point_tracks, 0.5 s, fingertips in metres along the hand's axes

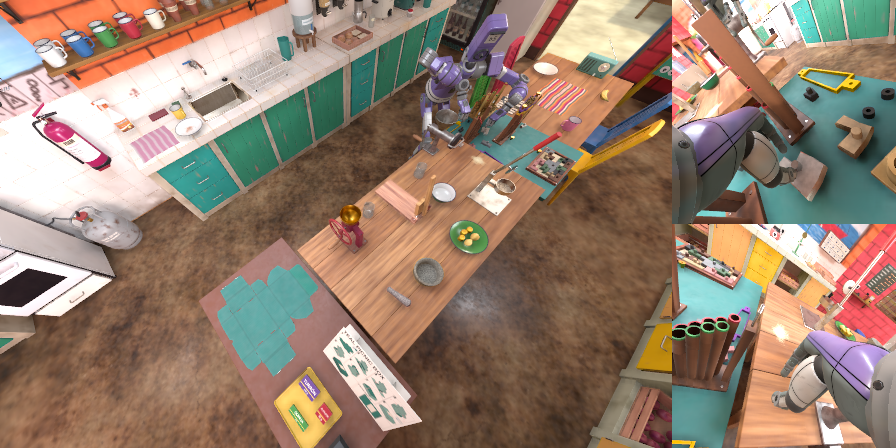R 911 -764 1637, 5 46 89, 37 82 -44, 14, tips 15 26 124, 15 68 125, 6 44 74, -10 40 66. L 1241 -802 1824, 4 46 89, 87 -45 19, 14, tips 15 -26 124, 15 -67 125, 7 -43 74, -10 -40 66. Base. Camera 2131, -5 -46 -89
0: (467.5, 103.1, 1.530)
1: (458.2, 117.0, 1.644)
2: (461.1, 119.9, 1.629)
3 thumb: (0.015, 0.026, 0.124)
4 index: (0.015, 0.068, 0.125)
5 middle: (0.006, 0.044, 0.074)
6 ring: (-0.010, 0.040, 0.066)
10: (496.2, 111.2, 1.718)
11: (488.9, 123.8, 1.828)
12: (485.8, 125.3, 1.821)
13 thumb: (0.015, -0.026, 0.124)
14 index: (0.015, -0.067, 0.125)
15 middle: (0.007, -0.043, 0.074)
16 ring: (-0.010, -0.040, 0.066)
base: (0.000, 0.000, 0.000)

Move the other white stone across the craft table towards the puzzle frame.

0: (467.4, 103.1, 1.530)
1: (458.2, 117.0, 1.644)
2: (461.1, 119.9, 1.629)
10: (495.4, 112.3, 1.727)
11: (488.3, 124.8, 1.836)
12: (485.2, 126.3, 1.830)
14 index: (0.014, -0.067, 0.125)
